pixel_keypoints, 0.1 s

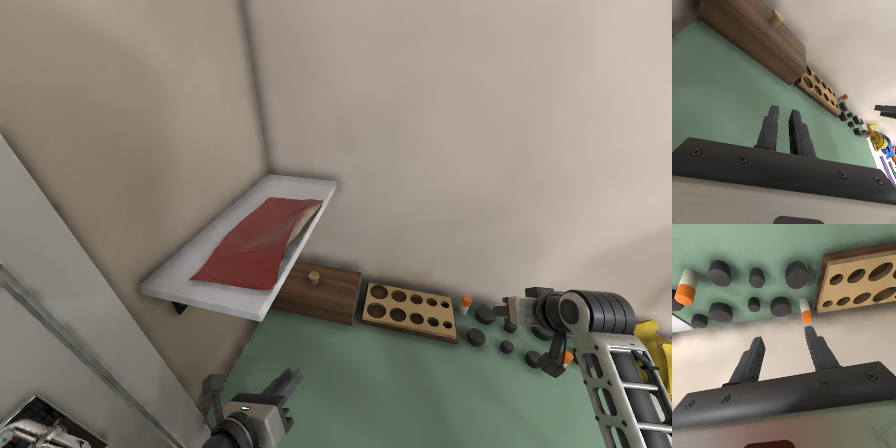R 385 194 557, 10 33 94, -99 -8 14, 53. L -86 295 495, 45 -15 88, 84 -27 -47, 15. Base. Head 0 34. Camera 615, 0 -83 -56

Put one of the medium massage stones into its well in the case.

R698631558680640545644639534 L407806500462727500448726500 B500500500 E501500
